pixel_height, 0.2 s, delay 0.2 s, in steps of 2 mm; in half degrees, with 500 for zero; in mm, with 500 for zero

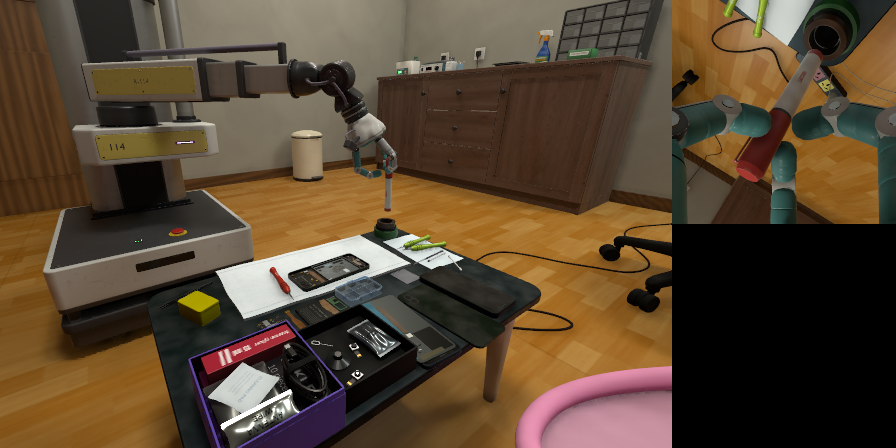R 122 166 795, 48 88 3, -47 22 86, 18, tips 0 -18 132, 13 7 131, -16 9 133. Camera 599, 0 35 94, 100 0 0

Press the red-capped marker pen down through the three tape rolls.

R384190194500500500496t500503499i500501501m502497499
